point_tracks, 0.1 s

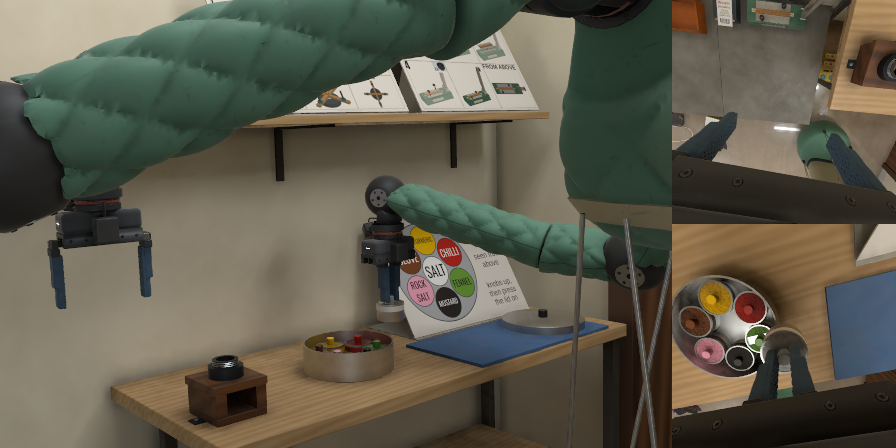R 113 149 1647, 4 99 11, 78 -10 62, 15. L -333 101 1131, 4 99 11, 86 -9 51, 110. Base. Camera 1295, -4 -99 -11
0: (386.8, 237.6, 1.633)
1: (382.5, 295.7, 1.636)
2: (394.9, 293.0, 1.657)
10: (97.3, 209.9, 1.118)
11: (147.6, 286.9, 1.164)
12: (56.6, 299.2, 1.098)
base: (0.000, 0.000, 0.000)

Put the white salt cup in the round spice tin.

0: (365.2, 239.6, 1.611)
1: (363.3, 297.9, 1.618)
2: (370.6, 296.4, 1.630)
10: (97.6, 209.7, 1.118)
11: (147.7, 286.8, 1.164)
12: (56.8, 299.0, 1.098)
